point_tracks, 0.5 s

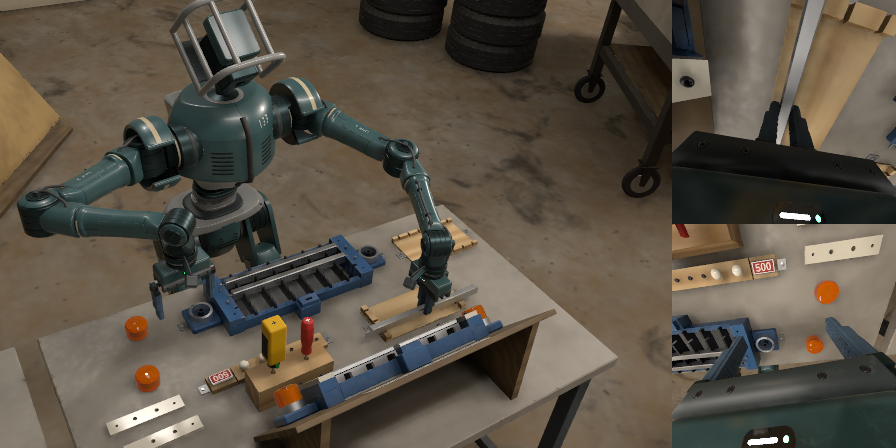R -328 170 1528, -6 79 62, -80 34 -50, 110. L 226 210 1782, -6 78 62, -52 -55 65, 15. Base. Camera 1296, 7 -79 -61
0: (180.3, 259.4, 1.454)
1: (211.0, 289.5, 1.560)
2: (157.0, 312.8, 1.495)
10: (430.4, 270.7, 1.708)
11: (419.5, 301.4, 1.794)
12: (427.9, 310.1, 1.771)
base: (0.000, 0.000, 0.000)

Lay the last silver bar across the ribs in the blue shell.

0: (180.2, 259.3, 1.454)
1: (210.9, 289.4, 1.560)
2: (156.9, 312.7, 1.495)
10: (398.4, 245.2, 1.678)
11: (390.5, 279.5, 1.758)
12: (395.2, 284.4, 1.745)
